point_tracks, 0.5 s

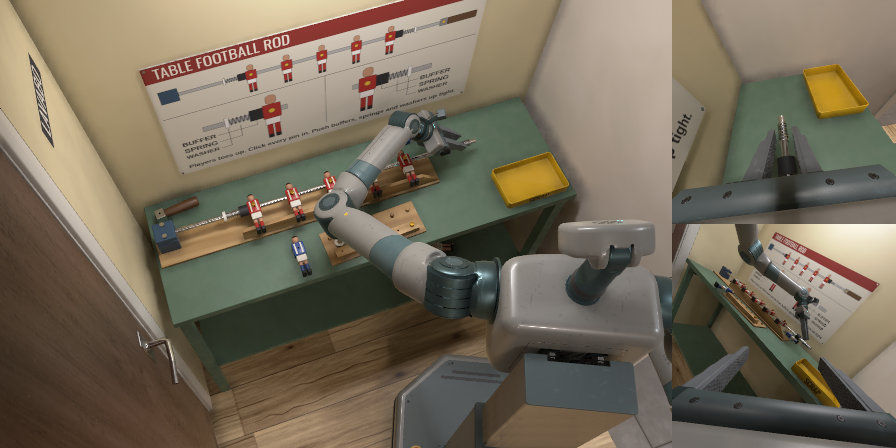R 607 92 1841, -73 -54 42, 55 -83 -11, 128. L 370 -248 2042, 71 10 70, 32 84 -44, 30. Base. Camera 1791, -1 -46 -89
0: (597.7, 282.0, 1.790)
1: (542.5, 279.0, 1.849)
2: (574.2, 234.1, 1.833)
10: (433.7, 133.1, 1.958)
11: (461.1, 147.3, 2.031)
12: (454.5, 134.2, 2.053)
base: (0.000, 0.000, 0.000)

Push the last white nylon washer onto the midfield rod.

0: (597.6, 282.1, 1.790)
1: (542.4, 279.1, 1.848)
2: (574.1, 234.2, 1.832)
10: (398.5, 143.0, 1.890)
11: (422.1, 169.5, 1.958)
12: (423.0, 154.7, 1.980)
